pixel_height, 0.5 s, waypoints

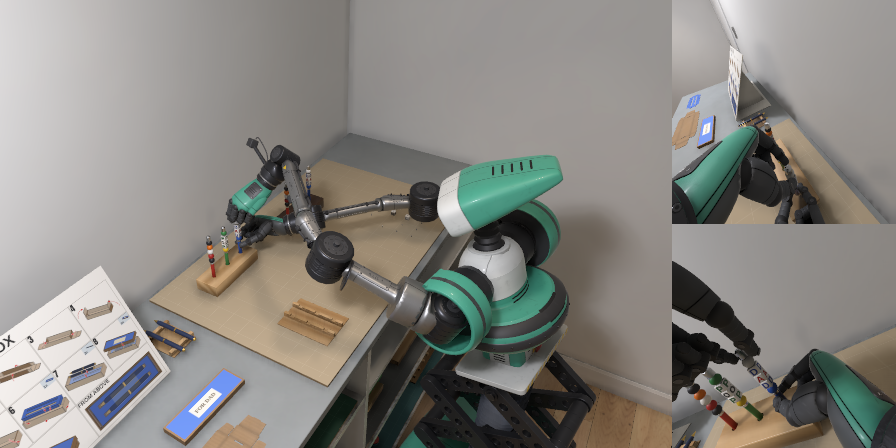R -262 1015 1317, -71 36 -60, -65 -1 76, 0, tips 16 37 124, 16 56 125, 7 45 63, -10 43 56, -22 42 51. L -264 922 1311, -31 91 26, 64 0 77, 10, tips 15 -29 125, 15 -64 126, 6 -44 74, -10 -40 66, -21 -39 60. Base. Camera 1092, 0 58 81, 100 -1 0

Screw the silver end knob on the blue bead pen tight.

R240241077t503516494i503483493m500500500r500500500l500500500 L236215171499500500490t500489499i501509500m500500501r500500500l500500500 B500500500
